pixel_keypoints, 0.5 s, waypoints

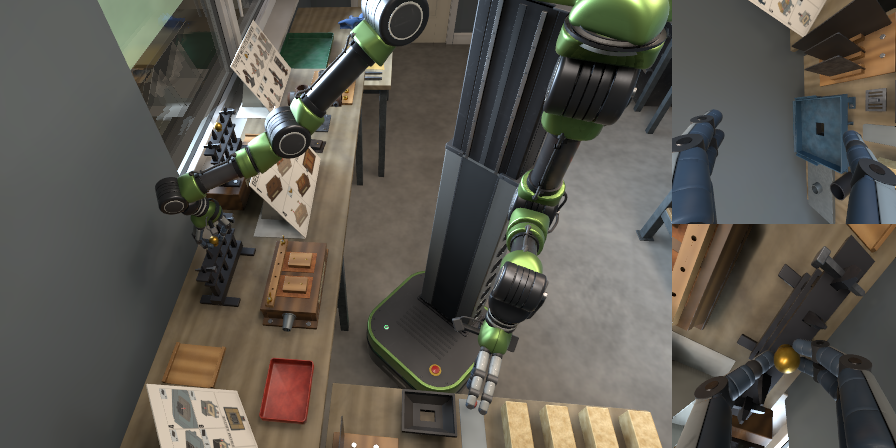R -369 48 1316, -1 67 74, -84 40 -37, 19, tips 0 -18 144, 12 18 146, -12 20 147. L 272 331 849, -34 94 -2, 23 11 97, 126, tips 0 75 145, 12 -74 147, -12 -74 147. Base. Camera 1214, -6 -64 -77

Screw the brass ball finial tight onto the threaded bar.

R369487493381526490376520507t500516493i500487496m500483494 L657663500i500500500m500500500 B500500500
